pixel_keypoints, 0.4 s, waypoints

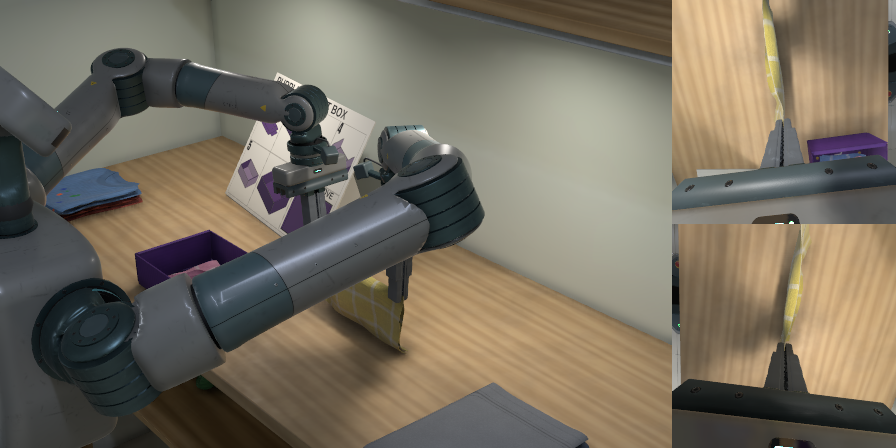R 102 112 1792, -1 88 48, 80 -28 54, 2. L -32 44 1955, 9 93 35, -80 28 -54, 2. Base. Camera 1754, -3 -91 -41

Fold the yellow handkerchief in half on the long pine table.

R517575480518668486527661484 L432504482442597487450590485 B500500500
